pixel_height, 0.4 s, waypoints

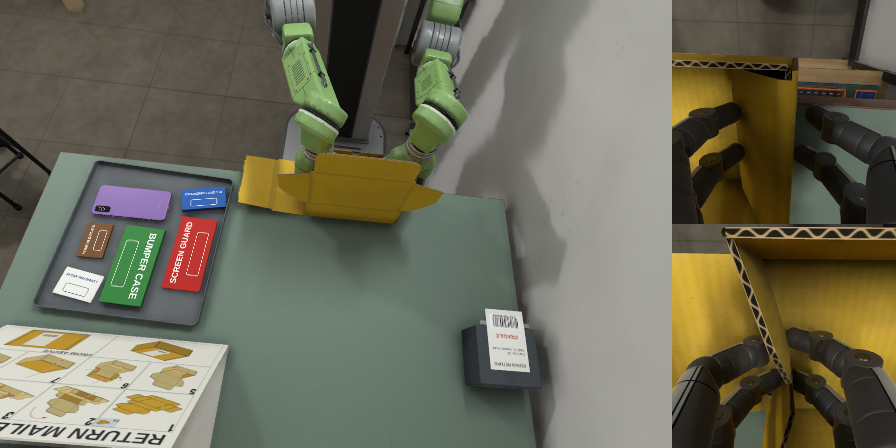R 27 791 446, 0 100 0, 100 0 -3, 0, tips 18 -6 146, 18 8 146, -18 6 146, -18 -8 146. L 218 771 453, -7 100 0, 100 7 -6, 48, tips 18 23 147, 18 -40 147, -18 -40 146, -18 15 147. Base. Camera 808, 9 91 41, 100 -10 0

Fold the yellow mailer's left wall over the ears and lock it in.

R314189007501500500500t500510496i500484493m500487494r500515494 L397185038500500504474t500490497i500515498m500515499r500487495 B500500500
